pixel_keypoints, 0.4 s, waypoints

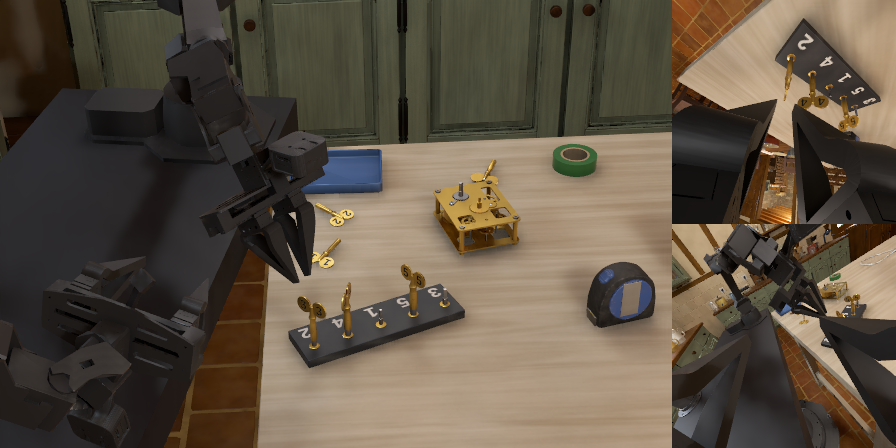R -159 54 1061, 34 -41 84, 93 30 -23, 66. L -40 49 1204, 42 89 16, 68 -43 60, 16. Camera 804, -4 -84 -54

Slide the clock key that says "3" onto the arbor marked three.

R270677500 L413466518476596517455619516
